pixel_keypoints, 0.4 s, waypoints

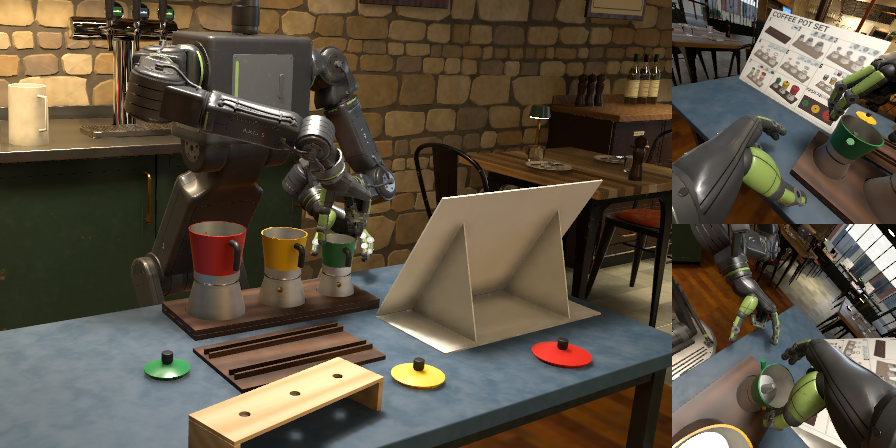R 6 18 1614, -6 97 25, 63 -16 76, 85, tips 15 -3 124, 24 97 125, 6 97 125, -9 40 65, -21 39 59. L 9 59 1747, -8 80 -59, -100 -7 4, 89, tips 15 6 124, 24 -99 126, 6 -99 125, -10 -40 66, -22 -39 60. Base. Camera 567, 6 -96 -26

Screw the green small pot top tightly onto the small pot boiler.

R506435502487531506517519499t500510500i500491500m500491500r500500500l500500499 L506479488475545488530550488t500500500i500500500m500500500r500500501l500500500 B500500500
